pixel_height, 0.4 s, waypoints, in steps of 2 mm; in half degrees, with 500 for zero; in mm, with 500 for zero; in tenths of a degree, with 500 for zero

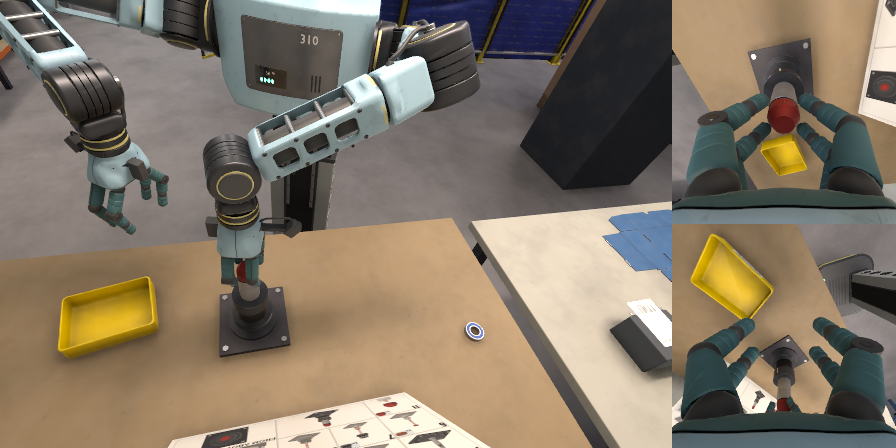R -305 462 431, 0 100 0, 38 0 92, 59, tips 19 -38 131, 19 38 131, -19 38 131, -19 -38 131. L -101 502 345, 0 100 0, 3 0 -100, 30, tips 19 23 131, 19 -24 131, -19 -23 131, -19 23 131. Base. Camera 1544, 8 73 68, 99 -11 0

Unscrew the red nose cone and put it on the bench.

R137208541500500500501t500500500i500500500m500500500r500500500 L246268521500616501499t500500500i500499500m500500500r500500500 B500500500
